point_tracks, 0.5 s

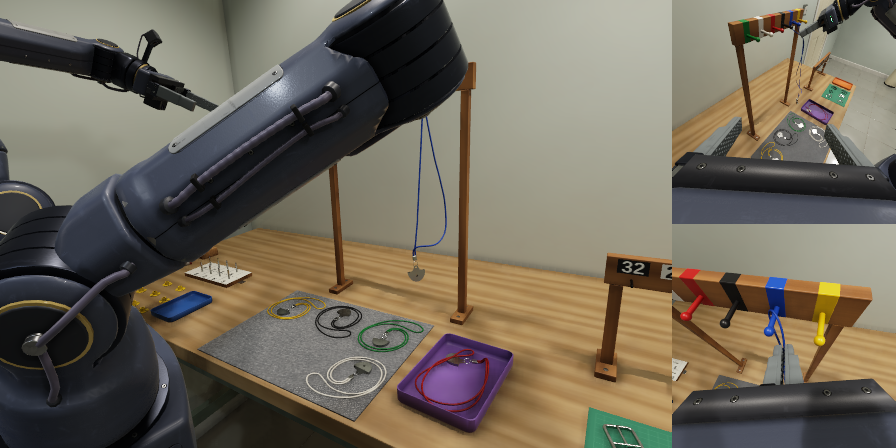R 166 -239 739, 29 41 87, 95 1 -32, 2. L -288 -252 834, 91 42 3, -8 24 -97, 110. Base. Camera 444, -7 -96 -26
0: (415.6, 45.8, 0.635)
1: (416.7, 97.1, 0.743)
2: (428.7, 96.0, 0.735)
10: (148.5, 81.0, 0.831)
11: (186.6, 103.1, 0.771)
12: (212.0, 106.6, 0.897)
base: (0.000, 0.000, 0.000)

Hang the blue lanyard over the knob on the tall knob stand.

0: (411.8, 51.0, 0.639)
1: (414.9, 99.6, 0.748)
2: (427.3, 98.5, 0.740)
10: (148.7, 81.1, 0.831)
11: (186.8, 103.1, 0.771)
12: (212.1, 106.7, 0.897)
